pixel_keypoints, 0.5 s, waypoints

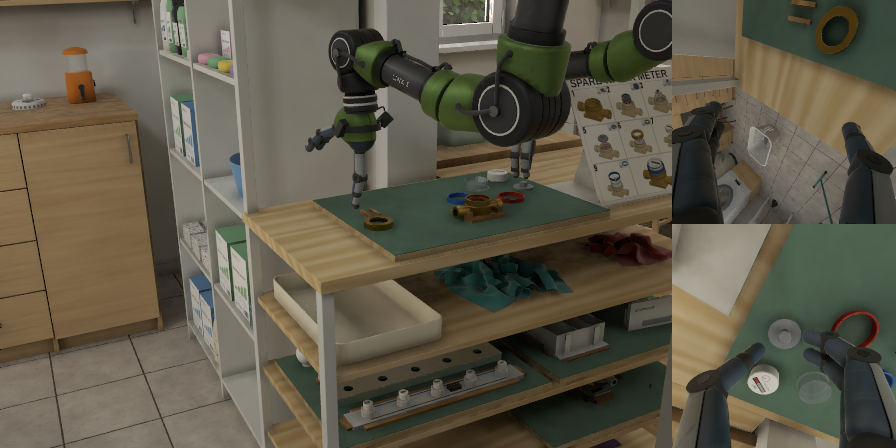R 436 -129 1626, 3 94 34, -46 32 -83, 41, tips 0 -30 145, 12 28 147, -12 29 147. L -2 -98 1317, -33 64 70, 51 74 -44, 126, tips 0 75 145, 12 -74 147, -12 -74 147. Base. Camera 1360, -3 -94 -34

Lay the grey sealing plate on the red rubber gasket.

R688357506689427507682439504t500500500i500500500m500501500 L520350500
